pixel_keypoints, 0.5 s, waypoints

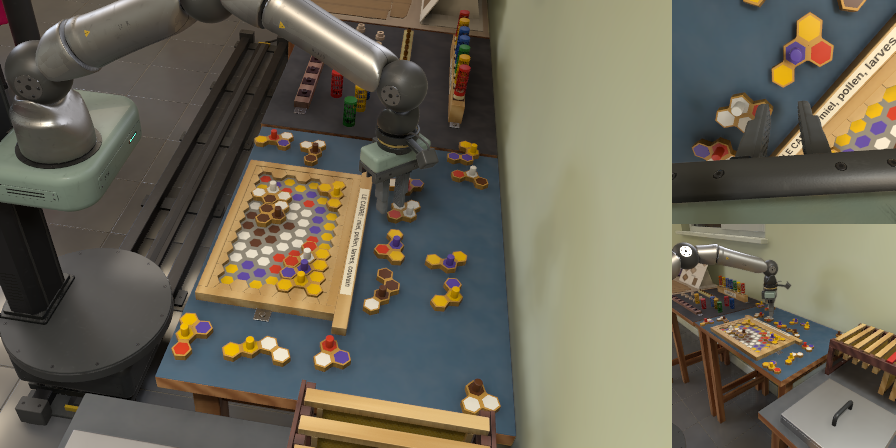R 95 -38 1122, -2 77 64, -84 33 -42, 26. Base. Camera 779, 6 -74 -67

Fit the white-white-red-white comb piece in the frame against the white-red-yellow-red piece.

R579370540584451534564464532
